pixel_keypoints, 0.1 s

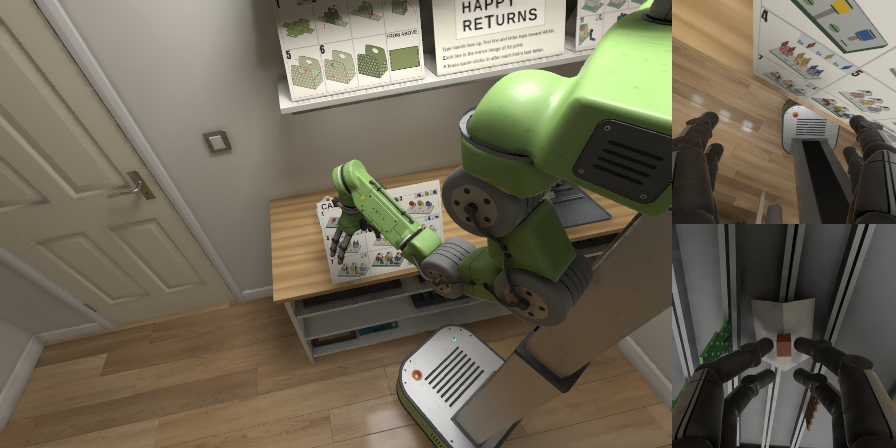R 848 -152 1240, 1 71 71, 33 67 -67, 20, tips 19 -18 147, 18 18 147, -18 17 147, -18 -18 147. L 61 61 917, 10 68 72, 80 -49 36, 126, tips 18 74 147, 18 -74 147, -18 -74 147, -18 74 147. Base. Camera 932, -10 -68 -73

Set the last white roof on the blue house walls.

R718408500700442497706447504t500505500i500495500m500495500r500505500 L517487500 B500500500
